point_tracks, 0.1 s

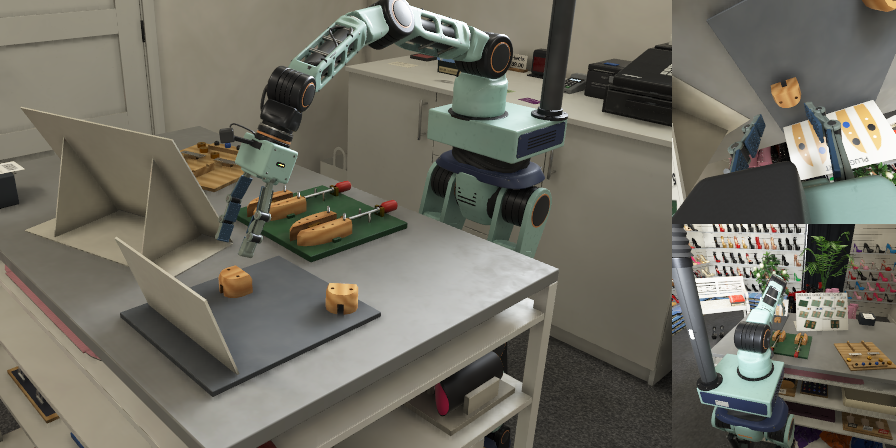R -177 25 1266, -36 93 10, 60 31 -74, 72. Base. Camera 638, 1 -92 -40
0: (258.8, 174.1, 1.254)
1: (223.1, 228.9, 1.300)
2: (248.6, 245.9, 1.232)
base: (0.000, 0.000, 0.000)

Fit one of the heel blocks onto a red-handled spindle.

0: (257.9, 182.3, 1.246)
1: (220.6, 237.0, 1.291)
2: (247.5, 254.6, 1.224)
